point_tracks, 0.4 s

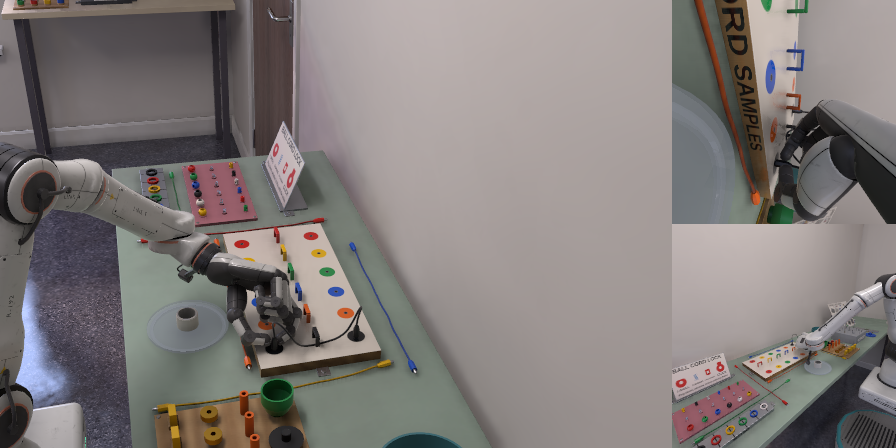R -114 226 1456, 30 90 -33, 94 -21 28, 0, tips 19 52 154, 26 82 159, 9 64 89, -14 61 79, -31 59 73. Base. Camera 1002, 4 -85 -53
0: (256.5, 284.7, 1.496)
1: (268.4, 345.6, 1.454)
2: (278.7, 342.9, 1.459)
3: (0.019, 0.052, 0.154)
4: (0.026, 0.082, 0.159)
5: (0.009, 0.064, 0.089)
6: (-0.014, 0.061, 0.079)
7: (-0.031, 0.059, 0.073)
base: (0.000, 0.000, 0.000)

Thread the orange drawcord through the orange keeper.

0: (256.5, 284.8, 1.496)
1: (265.5, 346.4, 1.452)
2: (281.6, 342.2, 1.461)
3: (0.023, 0.044, 0.155)
4: (0.025, 0.091, 0.157)
5: (0.009, 0.061, 0.101)
6: (-0.014, 0.056, 0.087)
7: (-0.030, 0.056, 0.082)
base: (0.000, 0.000, -0.001)
